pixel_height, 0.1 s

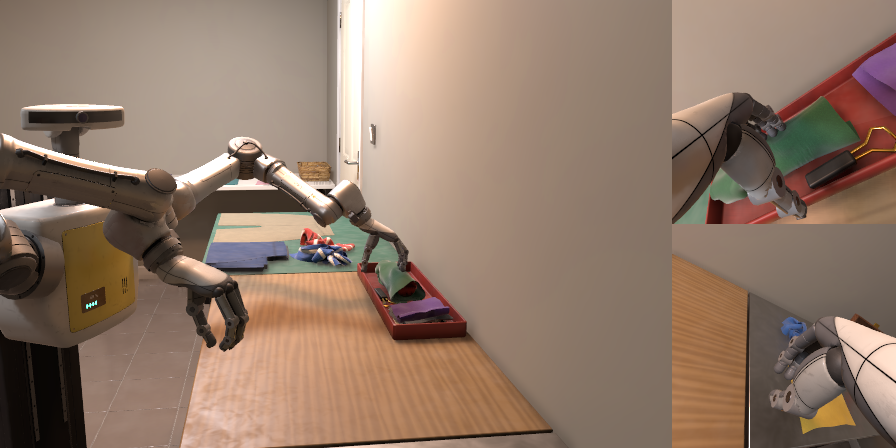R -183 388 931, 16 99 -5, 94 -17 -30, 22, tips 15 32 134, 25 69 135, 7 70 135, -12 70 132. L 138 487 1688, 0 100 0, -98 0 -18, 94, tips 10 4 134, 24 -106 135, 7 -106 136, -11 -107 131. Base. Camera 571, 0 21 98, 100 -1 0

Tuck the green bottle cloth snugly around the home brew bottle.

R221337183500500500501t500500500i500500500r500500500 L381267083500500500499t500500500i500500501m500500500r500500500 B500500500
